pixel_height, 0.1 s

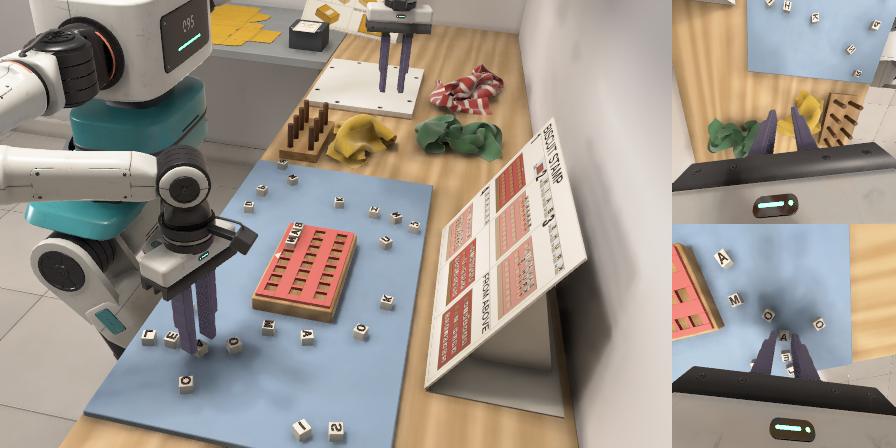R -163 620 640, 0 100 0, -55 0 -84, 27. L 144 463 1256, 0 100 0, -100 0 -4, 27. Base. Camera 664, 3 55 84, 100 -5 0

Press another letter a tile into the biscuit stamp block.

R197329057500493500500 L391085202 B500500500
